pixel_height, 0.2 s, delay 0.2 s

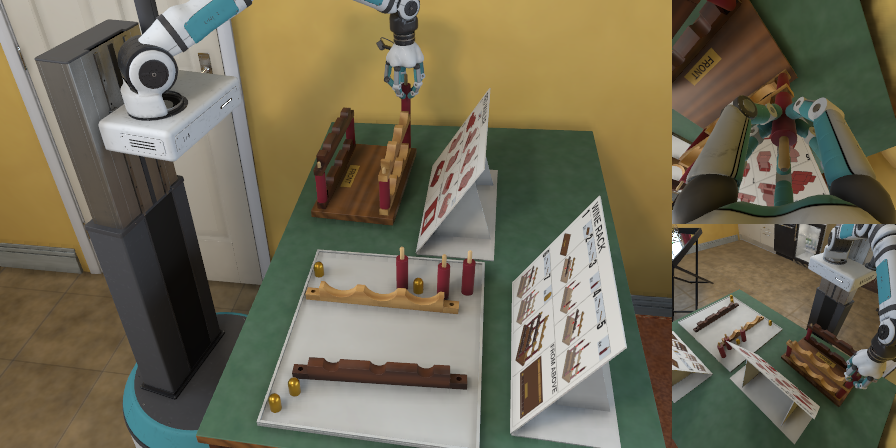R 148 817 1723, 2 100 -1, 97 -2 -25, 21, tips 0 -18 145, 17 -6 145, 11 15 146, -11 15 146, -18 -6 145. Base. Camera 1043, -4 60 80, 100 7 0

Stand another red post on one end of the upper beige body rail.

R405094217500500500502t500528479i463516465m475467465r524464464l539512465 B500500500
